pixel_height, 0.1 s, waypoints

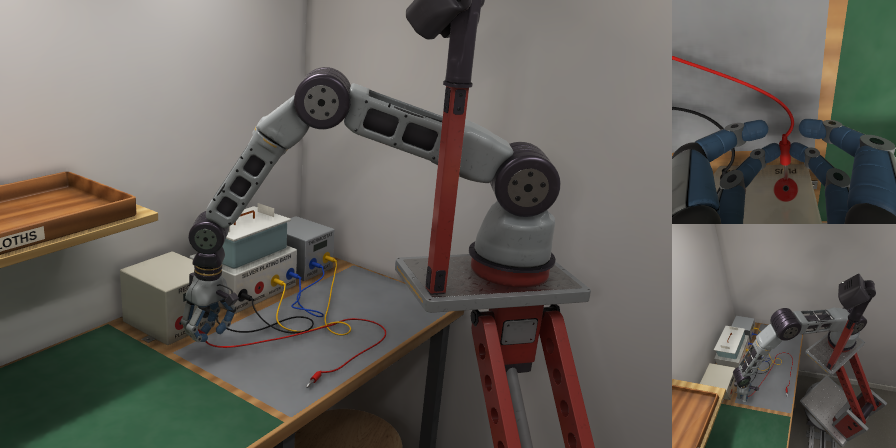R -253 813 1416, -5 100 3, -62 -1 -79, 30, tips 18 -23 131, 18 23 131, -18 13 146, -18 -11 145. Base. Camera 861, 2 35 94, 100 -5 0

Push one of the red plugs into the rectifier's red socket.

R201331048500499500501t500500500i500500500m500484493r500516492 B500500500
